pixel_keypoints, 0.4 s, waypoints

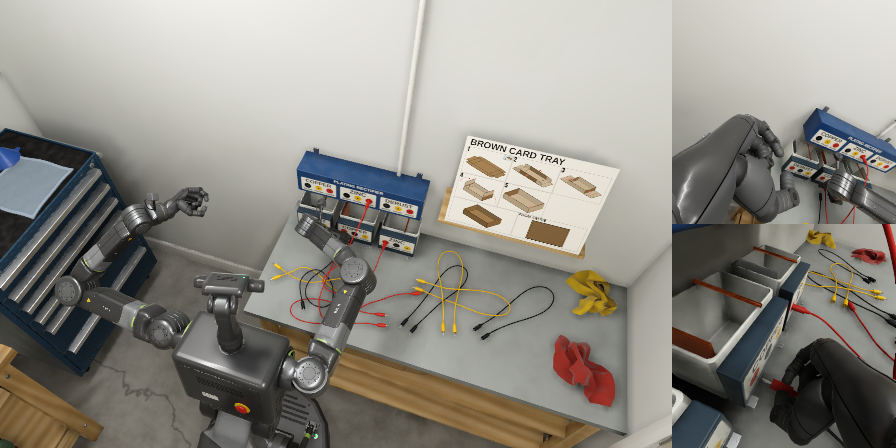R 20 63 1889, 7 21 97, 95 28 -13, 1, tips 19 35 107, 18 57 108, 6 45 62, -10 43 56, -22 42 51. L -404 -60 1575, 91 23 35, 2 81 -59, 10, tips 17 -29 107, 18 -65 108, 6 -43 74, -10 -40 66, -21 -39 60. Base. Camera 1602, -1 -59 -81

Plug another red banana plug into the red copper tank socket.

R503510504504519503507520504t500508496i501493496m500500500r500500500l500500500 L335456500372478498374463502t500500500i500500500m500500500r500500499l500500499 B500500500
